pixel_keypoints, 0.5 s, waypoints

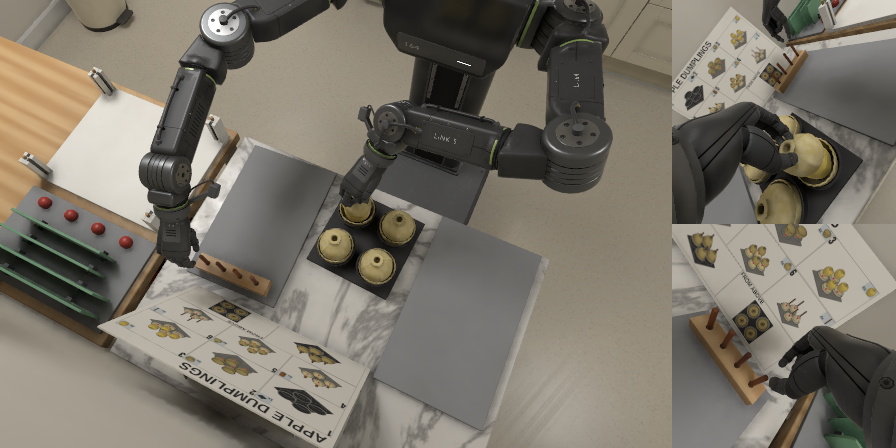R -290 64 968, 5 37 93, -10 93 -36, 9, tips 13 24 104, 13 55 106, 6 36 62, -9 34 55, -18 33 50. L 42 -64 997, 5 37 93, 71 -66 23, 15, tips 12 -26 104, 20 -52 105, 5 -55 105, -8 -35 49, -18 -34 44. Base. Camera 1017, -5 -37 -93

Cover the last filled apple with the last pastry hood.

R336515499360533501356557498t500500500i500500500m500500500r500500499l500500499 L519419523523454519516463522t501493498i500502499m500504498r500500500l500500500 B500500500
